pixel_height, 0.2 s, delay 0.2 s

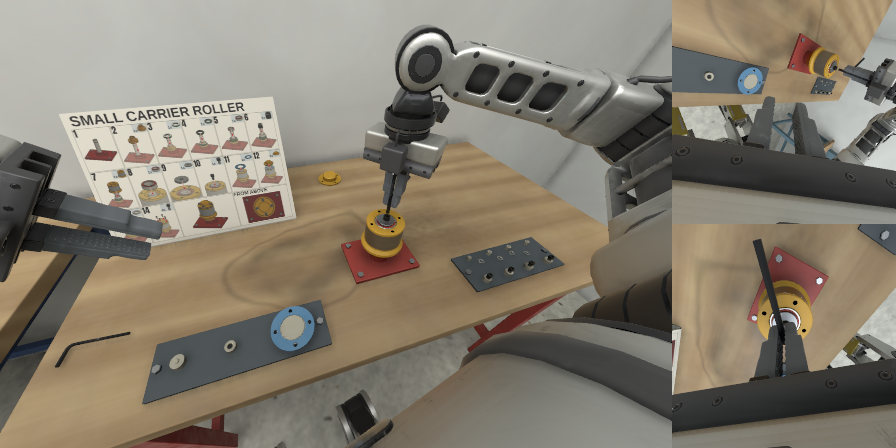R 103 255 328, 0 100 0, 83 0 -56, 5. L -210 181 162, 63 71 32, 63 -71 32, 22. Base. Camera 421, 0 70 71, 100 0 0

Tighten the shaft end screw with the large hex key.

R389200160500472500495 L141238240500500500500 B500500500
